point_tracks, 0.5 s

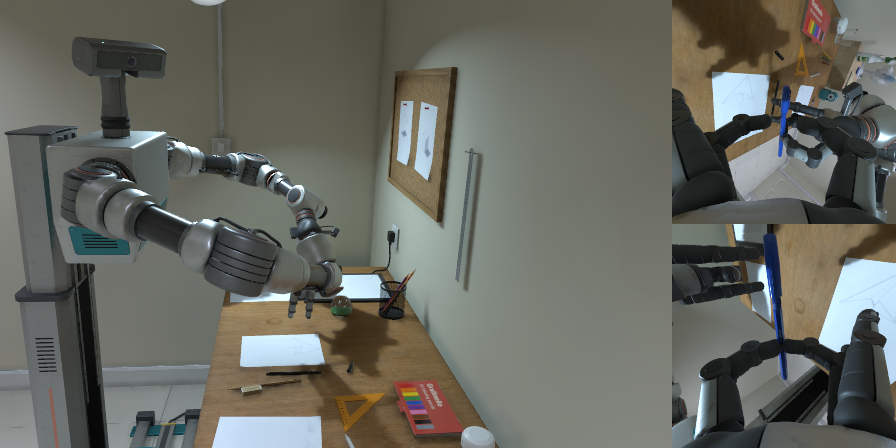R -110 163 1378, -27 42 87, 18 91 -38, 1, tips 0 -13 129, 23 86 142, 0 6 131, -23 79 145. L -54 120 1424, 21 82 -53, 24 -57 -79, 26, tips 0 23 129, 23 -103 129, 0 -21 131, -23 -103 129. Base. Camera 697, 4 -96 -26
0: (303.9, 268.4, 1.274)
1: (293.6, 279.9, 1.382)
2: (294.8, 287.3, 1.374)
3: (0.000, -0.013, 0.129)
4: (0.023, 0.086, 0.142)
5: (0.000, 0.006, 0.131)
6: (-0.023, 0.079, 0.145)
10: (307.5, 230.2, 1.488)
11: (317.3, 261.9, 1.406)
12: (313.8, 270.2, 1.443)
13: (0.000, 0.023, 0.129)
14: (0.023, -0.103, 0.129)
15: (0.000, -0.021, 0.131)
16: (-0.023, -0.103, 0.129)
base: (0.000, 0.000, 0.000)

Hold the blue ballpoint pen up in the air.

0: (304.0, 268.3, 1.274)
1: (293.7, 279.9, 1.382)
2: (294.8, 287.2, 1.374)
3: (0.000, 0.009, 0.113)
4: (0.023, 0.091, 0.139)
5: (0.000, -0.025, 0.102)
6: (-0.023, 0.082, 0.143)
10: (309.7, 240.8, 1.468)
11: (318.9, 275.3, 1.394)
12: (316.8, 280.0, 1.415)
13: (0.000, 0.013, 0.125)
14: (0.023, -0.099, 0.132)
15: (0.000, -0.006, 0.124)
16: (-0.023, -0.099, 0.132)
